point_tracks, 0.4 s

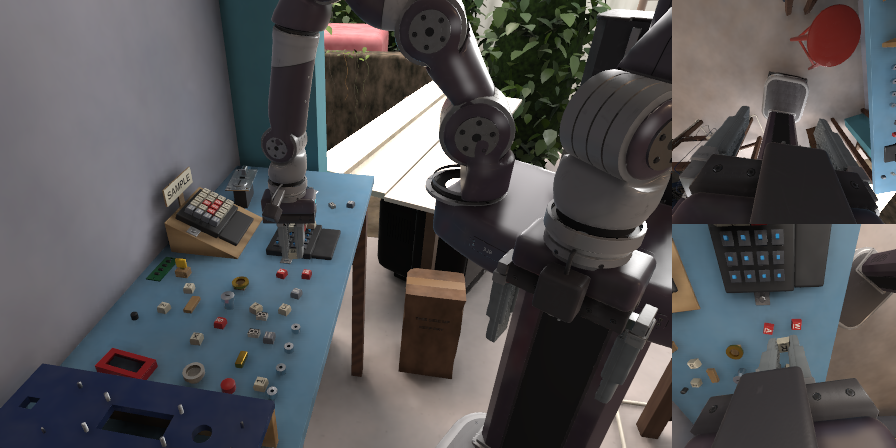R -84 50 895, 2 86 52, 100 0 -4, 17. L 203 121 435, 1 85 53, -72 -36 59, 94. Base. Camera 585, -1 -85 -53
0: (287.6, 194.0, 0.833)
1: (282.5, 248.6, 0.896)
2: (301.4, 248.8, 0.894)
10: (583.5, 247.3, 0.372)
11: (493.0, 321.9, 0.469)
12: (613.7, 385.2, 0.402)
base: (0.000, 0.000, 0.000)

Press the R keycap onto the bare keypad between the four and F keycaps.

0: (288.5, 172.6, 0.909)
1: (288.7, 220.9, 0.983)
2: (296.4, 227.5, 0.960)
10: (583.6, 247.1, 0.372)
11: (493.1, 321.7, 0.469)
12: (613.8, 385.1, 0.402)
